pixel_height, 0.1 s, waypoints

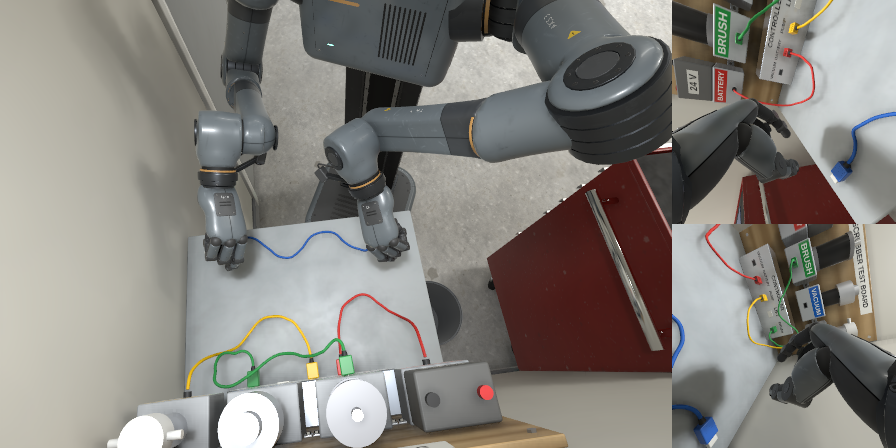R -219 658 200, -41 82 -40, 45 -19 -87, 22, tips 16 20 123, 26 73 125, 6 44 75, -13 40 67. L 113 687 234, 57 82 -1, 3 -1 100, 21, tips 17 -20 124, 26 -73 125, 6 -43 75, -13 -40 67. Base. Camera 792, -1 93 37, 100 1 0

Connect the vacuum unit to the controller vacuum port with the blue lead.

R217247120502509501499t500501501i500500500m500499499r500500498 L393236090497495501501t500500500i500500500m500499499r500500500 B500500500
